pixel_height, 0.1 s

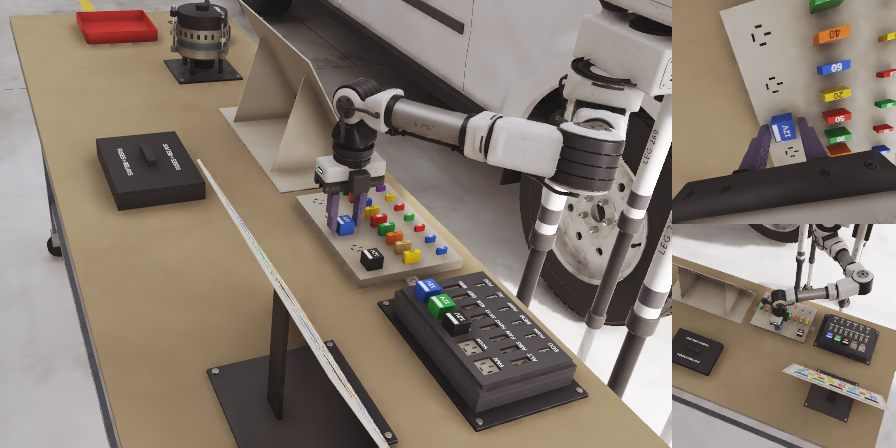R 78 663 1092, 0 100 0, 91 0 41, 38. Base. Camera 687, 5 52 85, 100 -9 0

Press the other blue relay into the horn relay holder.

R344219024500500500462 B500500500
